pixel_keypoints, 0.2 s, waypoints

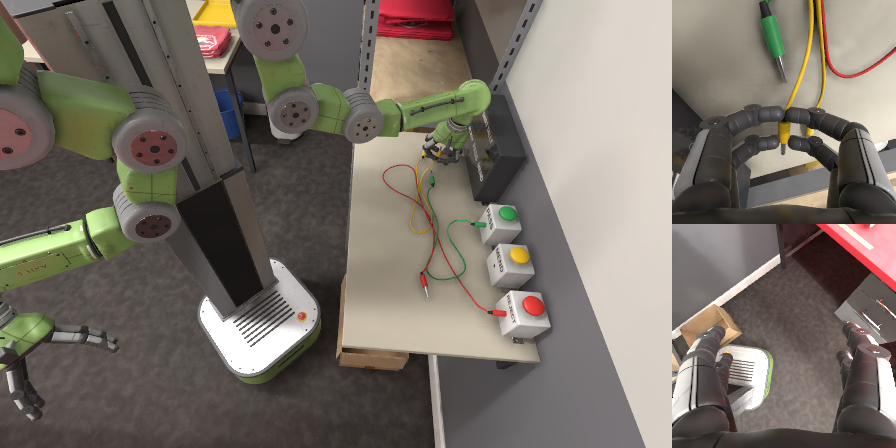R -494 284 627, 48 75 45, -65 65 -39, 126, tips 18 -74 147, 18 74 147, -18 74 147, -18 -74 147. L 326 -215 1066, -7 42 91, -91 -39 11, 0, tips 18 8 130, 18 -8 130, -18 -12 131, -18 12 131. Base. Camera 776, 2 -57 -82

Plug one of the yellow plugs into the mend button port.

R182667500275678500201773500 L614381420601420426607425422t500482485i500527477m500529478r500471477 B500500500
